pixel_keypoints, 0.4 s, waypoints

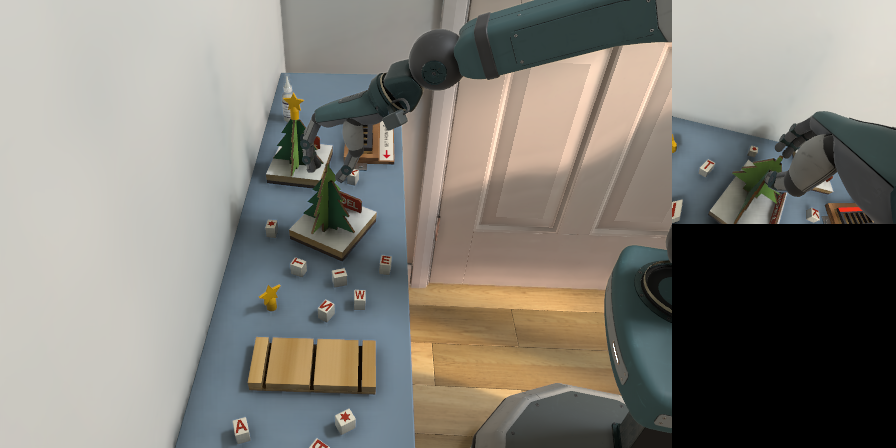R -12 -86 868, -19 81 56, -86 -41 30, 31, tips 15 24 124, 24 70 125, 7 70 125. Base. Camera 660, -1 -74 -67

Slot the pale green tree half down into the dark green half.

R506273463512395472479379472t500499501i501500500m500501500 B500500500
